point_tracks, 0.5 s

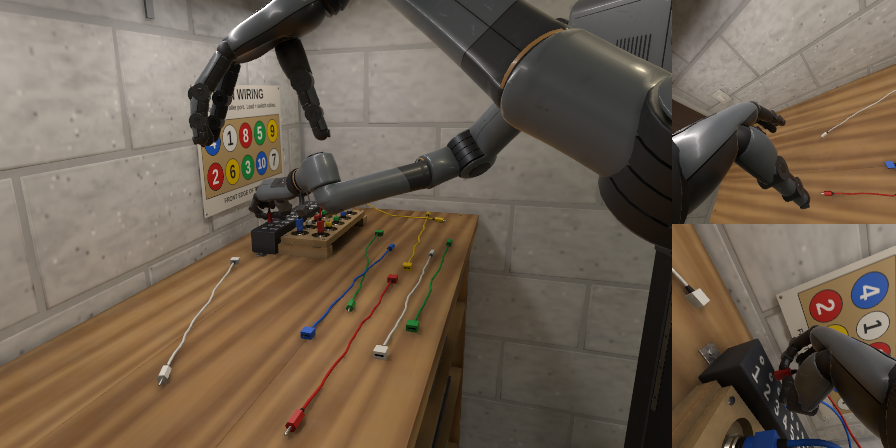R -165 -16 1176, -15 63 76, -94 -33 9, 0, tips 12 36 107, 25 55 110, 6 45 63, -14 43 56. L -76 -100 505, 2 96 27, 100 -3 4, 96, tips 17 13 122, 29 -106 123, 6 -107 125, -18 -107 121. Base. Camera 1226, -2 -96 -27
0: (270.5, 182.8, 1.084)
1: (272.1, 217.7, 1.175)
2: (264.6, 215.0, 1.177)
3: (0.012, 0.036, 0.107)
4: (0.025, 0.055, 0.110)
5: (0.006, 0.045, 0.063)
6: (-0.014, 0.043, 0.056)
10: (256.2, 5.9, 0.473)
11: (318.4, 127.1, 0.507)
12: (208.7, 130.0, 0.503)
13: (0.017, 0.013, 0.122)
14: (0.029, -0.106, 0.123)
15: (0.006, -0.107, 0.125)
16: (-0.018, -0.107, 0.121)
base: (0.000, 0.000, 0.000)

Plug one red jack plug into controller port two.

0: (271.4, 189.7, 1.086)
1: (272.9, 224.0, 1.177)
2: (265.5, 221.3, 1.178)
3: (0.020, 0.048, 0.101)
4: (0.024, 0.040, 0.101)
6: (-0.013, 0.043, 0.057)
10: (255.0, 7.2, 0.474)
11: (317.3, 128.0, 0.508)
12: (207.8, 131.0, 0.504)
base: (0.000, 0.000, -0.001)
